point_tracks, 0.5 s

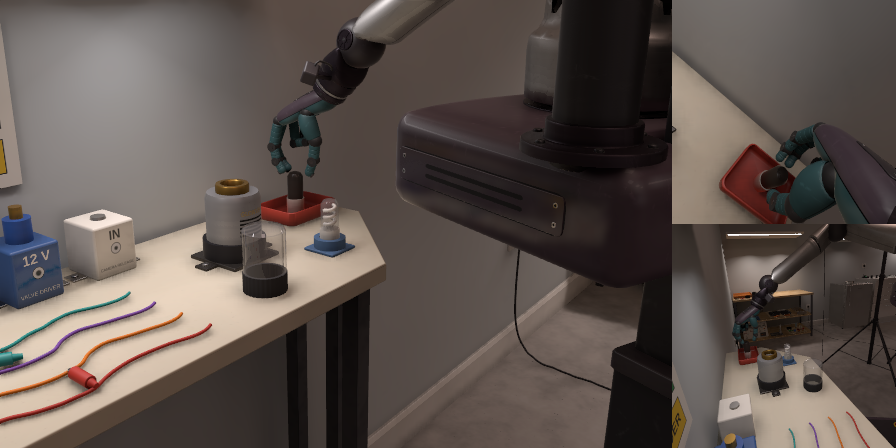R -66 -96 1238, 0 95 31, -85 -17 50, 35, tips 15 22 125, 24 72 125, 6 72 125, -10 39 64, -21 39 57. Camera 386, 0 -95 -31
0: (294.6, 93.9, 1.201)
1: (309.4, 167.9, 1.225)
2: (282.3, 163.7, 1.252)
3: (0.015, 0.022, 0.125)
4: (0.024, 0.072, 0.125)
5: (0.006, 0.072, 0.125)
6: (-0.010, 0.039, 0.064)
7: (-0.021, 0.039, 0.057)

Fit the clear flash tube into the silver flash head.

0: (317.4, 92.2, 1.088)
1: (333.3, 173.7, 1.112)
2: (303.1, 169.0, 1.139)
4: (0.024, 0.073, 0.126)
6: (-0.010, 0.040, 0.066)
7: (-0.021, 0.039, 0.060)
